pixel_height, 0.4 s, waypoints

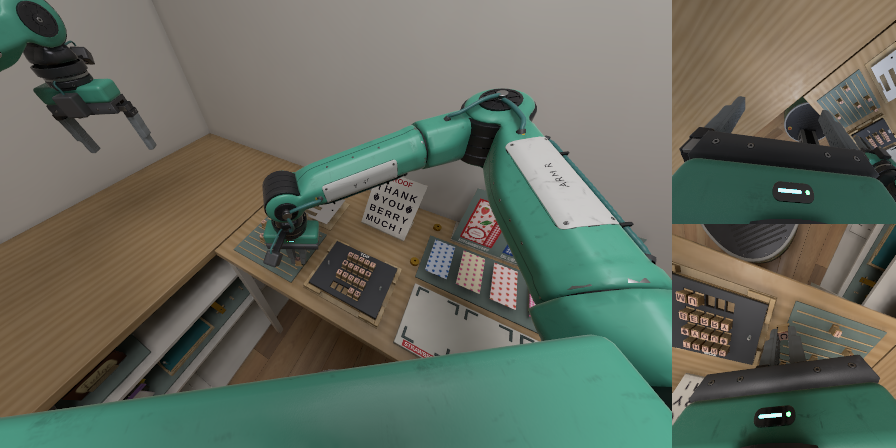R -93 481 298, 0 100 1, -100 0 1, 13. L -477 265 458, 0 100 0, 99 0 12, 110. Camera 563, 0 76 65, 100 0 0

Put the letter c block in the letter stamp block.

R322268081499432499495 L120144298500500500500
